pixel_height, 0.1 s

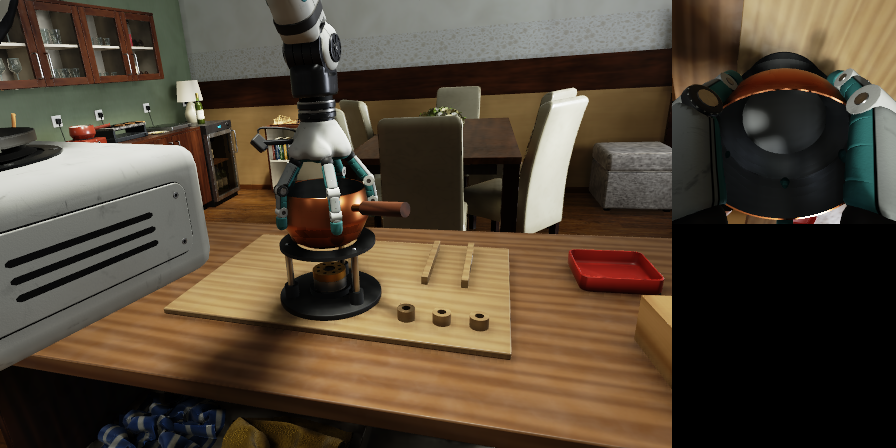R -34 223 724, 0 100 0, 85 0 53, 139, tips 0 -79 148, 75 -24 147, 46 62 147, -44 63 147, -74 -24 150. Base. Camera 393, -2 32 95, 100 7 0

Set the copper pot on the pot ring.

R324211168500500500485t502526502i452520497m471458496r532463496l527509503 B500500500
